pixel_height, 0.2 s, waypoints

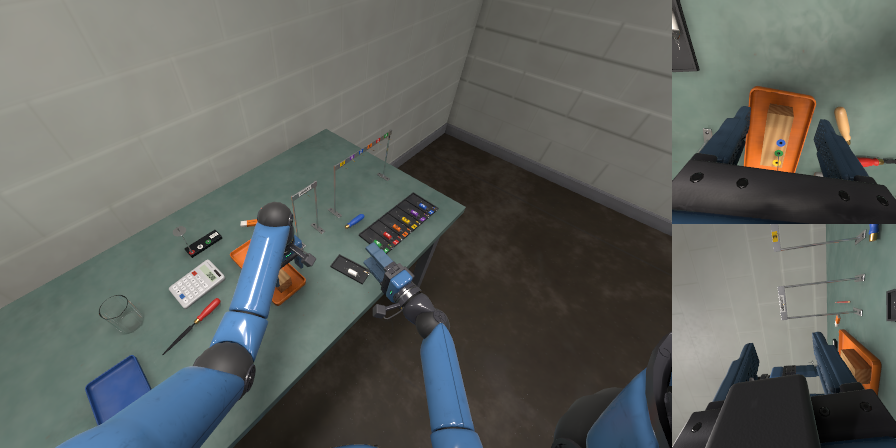R 93 680 476, -58 -7 81, 1 100 10, 64. L -135 743 467, 0 100 0, -71 0 -70, 73. Base. Camera 874, 0 76 65, 100 0 0

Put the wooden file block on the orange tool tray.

done
